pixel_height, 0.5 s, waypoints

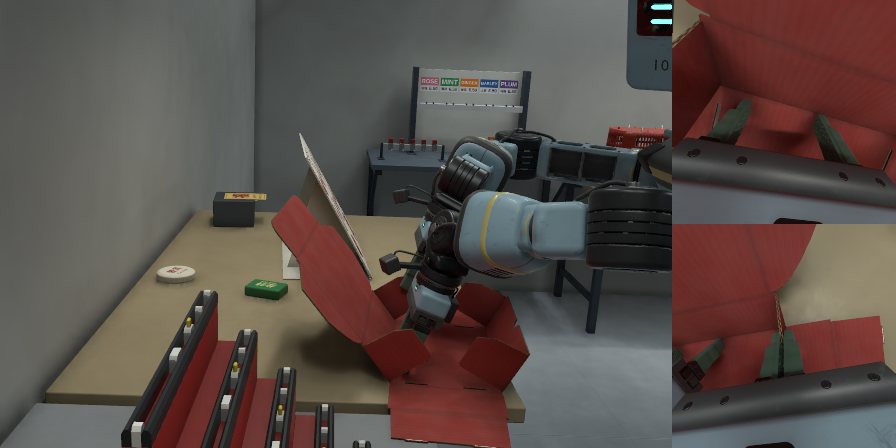R 145 405 1220, -41 91 1, 6 1 100, 3. L 125 467 1050, -34 94 2, 4 0 100, 80. Base. Camera 484, 1 24 97, 100 -4 0

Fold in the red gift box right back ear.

R419293057502499501497 L400360003500499500499 B500500500
